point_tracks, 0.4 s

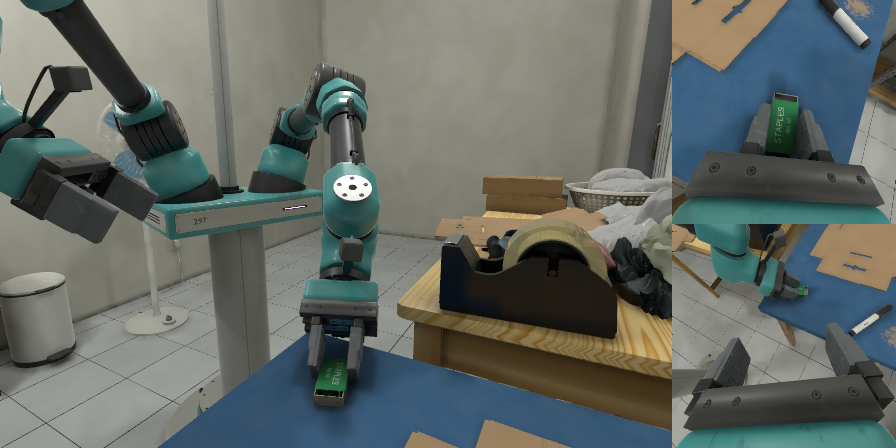R -234 -14 416, 82 53 19, 8 22 -97, 94. L -2 164 446, -11 73 -67, -99 -2 15, 33. Camera 979, -1 -98 -21
0: (13.0, 147.2, 0.394)
1: (142.6, 201.3, 0.471)
2: (92.9, 221.2, 0.361)
10: (343.5, 278.4, 0.527)
11: (310.9, 361.7, 0.450)
12: (356.1, 365.0, 0.442)

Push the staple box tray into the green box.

10: (343.4, 277.6, 0.526)
11: (294.8, 359.7, 0.452)
12: (372.8, 365.3, 0.438)
